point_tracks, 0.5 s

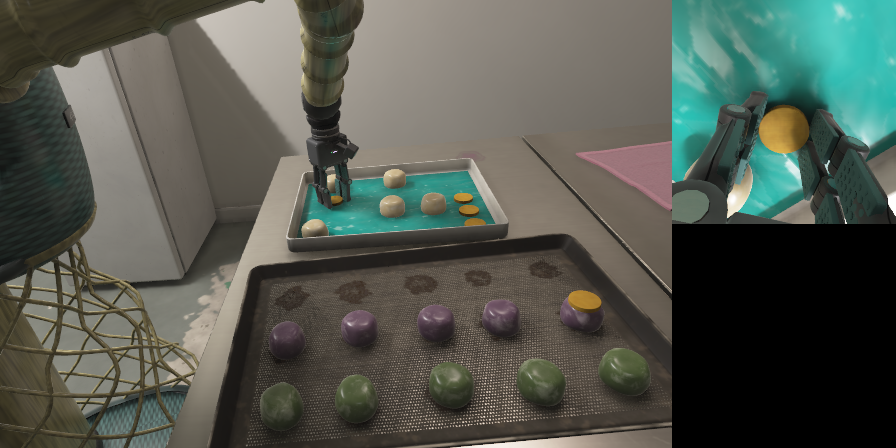R -6 -69 1080, 11 86 49, -84 35 -41, 39. Base. Camera 496, -11 -86 -49
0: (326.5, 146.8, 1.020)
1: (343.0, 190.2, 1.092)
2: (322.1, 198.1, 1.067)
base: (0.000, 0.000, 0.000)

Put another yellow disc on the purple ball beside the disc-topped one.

0: (325.6, 137.0, 1.008)
1: (341.7, 181.8, 1.079)
2: (321.7, 189.2, 1.055)
